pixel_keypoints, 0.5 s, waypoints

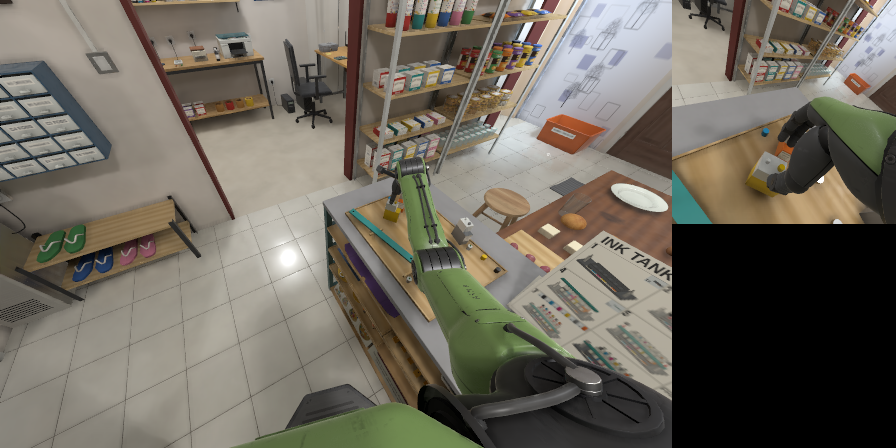R 219 -105 837, -12 61 79, 47 -66 58, 47, tips 15 16 125, 24 78 125, 6 78 125, -10 40 66. Base. Camera 683, 0 -66 -75

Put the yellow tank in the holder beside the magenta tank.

R567434541553476541558462532t500500500i500500500m500500500r500500499 B500500500
